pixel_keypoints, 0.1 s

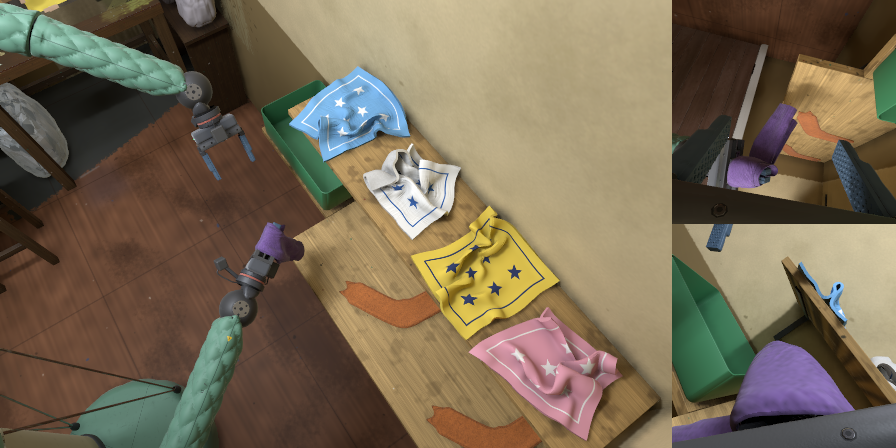R -148 12 1175, 37 -89 28, 27 -18 -95, 4. L -263 -151 1253, 38 82 42, 83 -51 23, 90. Base. Camera 2079, -2 -43 -90

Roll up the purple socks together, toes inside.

R420568499441503495439499501 L376343493 B500500500
